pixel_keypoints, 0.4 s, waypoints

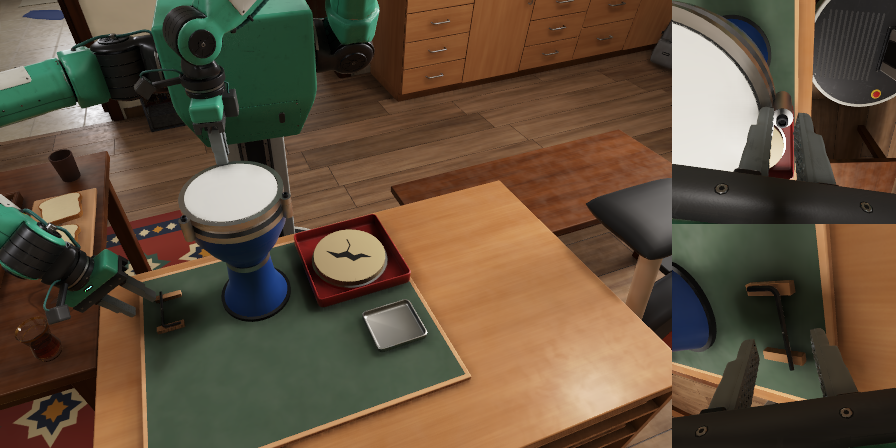R -373 149 868, 52 51 69, -80 58 16, 43. L -205 -127 824, 4 73 68, -12 -67 73, 18. Base. Camera 753, -4 -74 -68

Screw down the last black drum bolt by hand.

R247574500 L370301499386384499386402499 B500500500
